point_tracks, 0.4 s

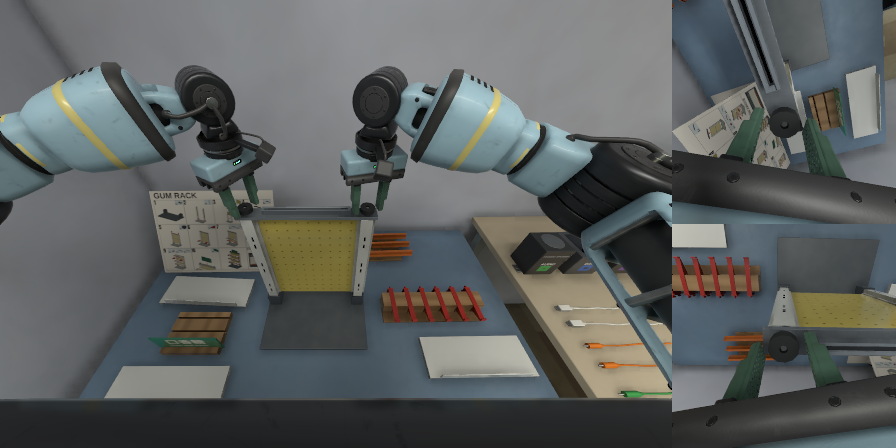R 68 -39 478, 0 72 69, -97 17 -18, 43. L -195 -40 477, 0 72 69, -51 59 -62, 43. Base. Head 0 43. Camera 709, 0 -73 -69
0: (373.2, 151.7, 0.395)
1: (380.5, 202.5, 0.483)
2: (352.5, 207.2, 0.472)
10: (224.3, 150.8, 0.394)
11: (231.5, 212.5, 0.458)
12: (254.1, 196.4, 0.497)
base: (0.000, 0.000, 0.000)
head: (-0.001, 0.758)

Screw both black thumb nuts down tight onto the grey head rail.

0: (373.1, 152.0, 0.396)
1: (380.4, 202.6, 0.485)
2: (352.4, 207.2, 0.473)
10: (224.3, 151.6, 0.395)
11: (231.5, 213.0, 0.459)
12: (254.1, 196.9, 0.498)
